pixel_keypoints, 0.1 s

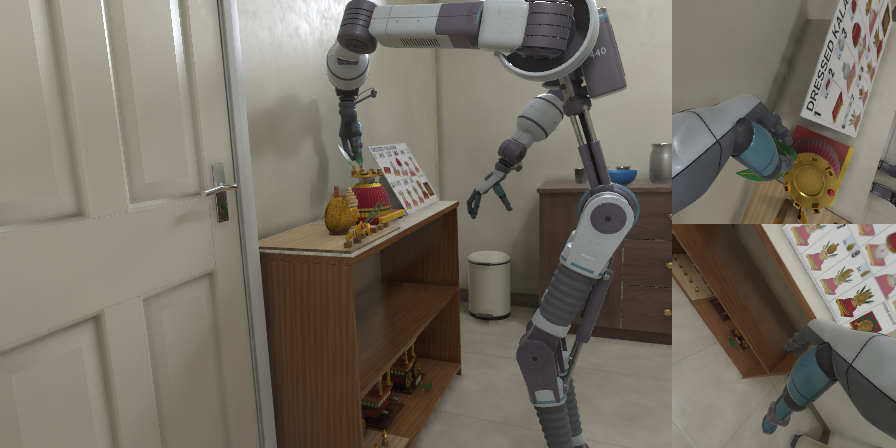R 631 -54 2075, 25 90 36, -96 19 18, 119, tips 21 -14 152, 30 130 154, 6 130 154. L 78 -261 1892, 24 91 -35, 31 -41 -86, 15, tips 21 -40 153, 34 -76 155, 9 -76 154. Base. Camera 1119, -6 -98 -16

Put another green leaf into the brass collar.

Rt500500500i500500500m500500500 L511350503522386500517396505t500506500i500494500m500493500 B500500500
